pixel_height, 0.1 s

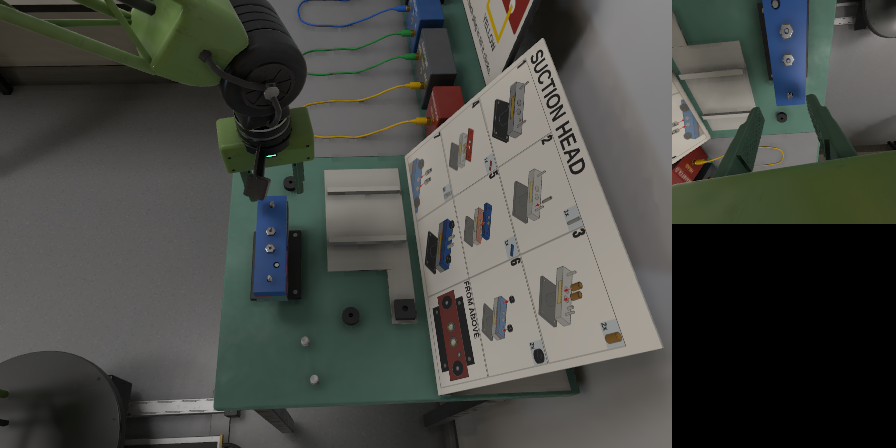R -77 551 356, 0 100 0, -98 0 -21, 56. Base. Camera 674, 2 88 48, 100 -2 0

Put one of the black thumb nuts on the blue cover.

R282171098500477500500 B500500500
